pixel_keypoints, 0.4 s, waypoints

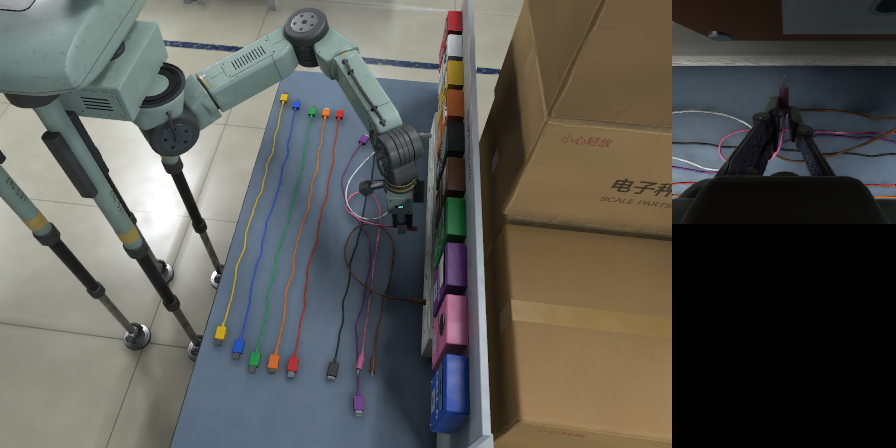R 149 0 1101, 13 57 81, -14 82 -56, 11. Base. Camera 975, 0 -57 -82

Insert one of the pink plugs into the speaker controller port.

R565448502567492499566504505 B500500500
